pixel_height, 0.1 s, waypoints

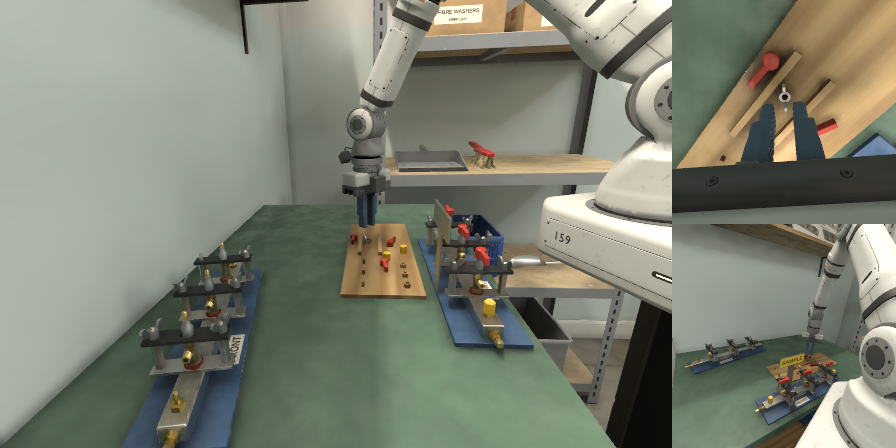R 66 257 797, 0 100 0, 78 0 62, 15. Base. Camera 320, -1 31 95, 100 3 0

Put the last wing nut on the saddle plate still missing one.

R367227046500499500500 B499500500
